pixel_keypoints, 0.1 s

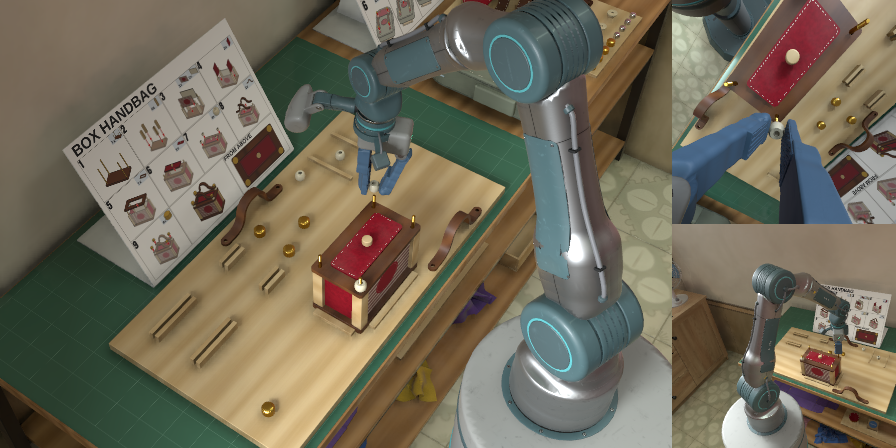R 56 -68 1654, -5 64 76, -98 -18 9, 18. Camera 1404, 0 -65 -76

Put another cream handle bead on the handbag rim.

R537368502538444503526440502
